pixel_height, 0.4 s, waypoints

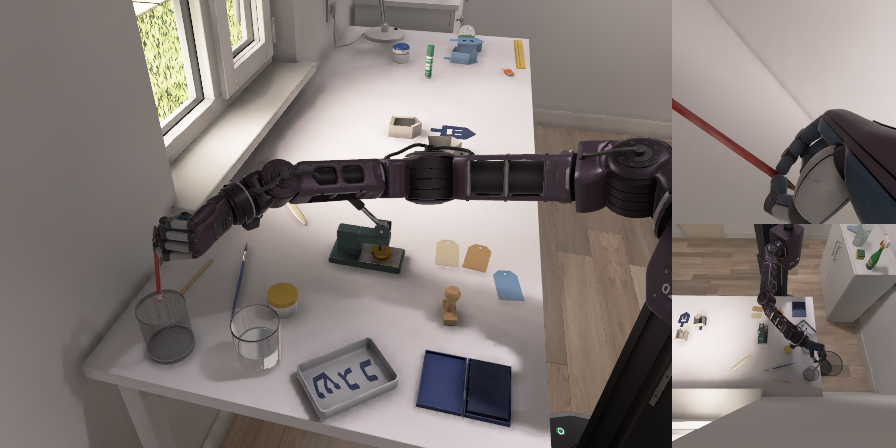R -267 477 599, -100 -2 -4, 4 15 -99, 0, tips 15 28 91, 17 41 91, 6 37 52, -9 36 47, -19 35 42. Camera 737, 0 60 80, 100 1 0

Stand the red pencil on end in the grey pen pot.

R156267199500500503501t501508497i502490492m500500500r500500500l500500500
